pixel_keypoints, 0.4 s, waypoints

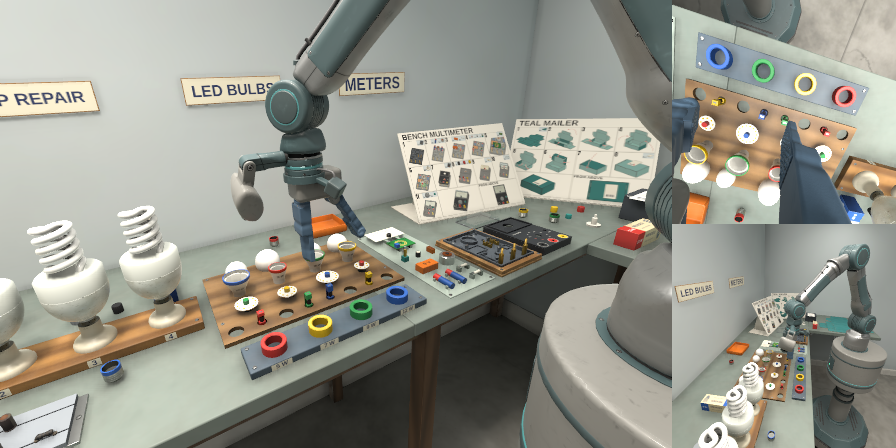R -44 50 588, 6 93 37, -87 23 -43, 90. Base. Camera 385, -6 -93 -37

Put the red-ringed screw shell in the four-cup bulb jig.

R461436585478518575450533588 B500500500
